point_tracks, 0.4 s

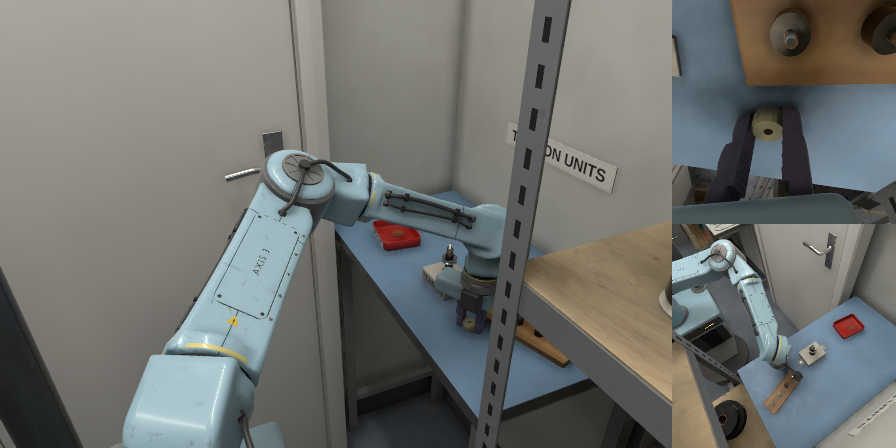R 249 180 877, 4 87 49, 75 29 -59, 23. Camera 609, -5 -87 -49
0: (482.1, 268.3, 0.818)
1: (464.2, 319.2, 0.889)
2: (486.4, 329.2, 0.864)

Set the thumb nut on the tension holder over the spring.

0: (482.5, 264.8, 0.815)
1: (470.3, 318.8, 0.879)
2: (480.7, 323.4, 0.867)
